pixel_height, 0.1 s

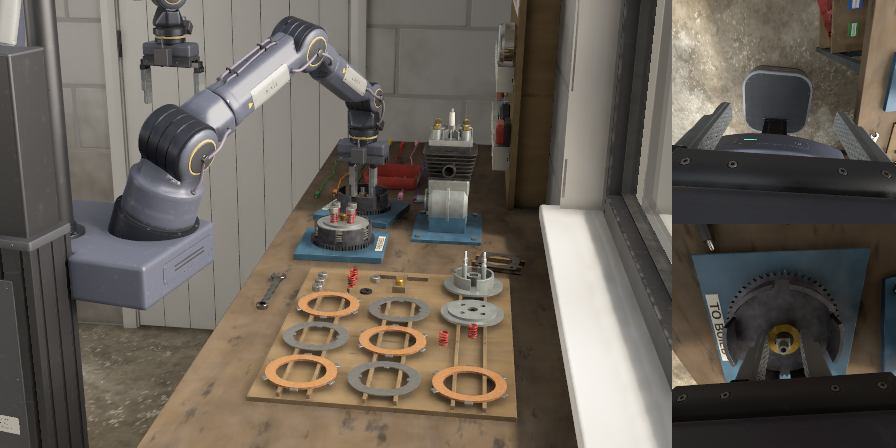R 65 613 2102, 1 100 0, 94 0 -34, 33. L -347 377 1996, 0 100 0, 94 0 -33, 110. Base. Camera 668, 0 31 95, 100 0 0

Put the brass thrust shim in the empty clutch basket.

R362193050500500500494 L172098292500500500500 B500500500
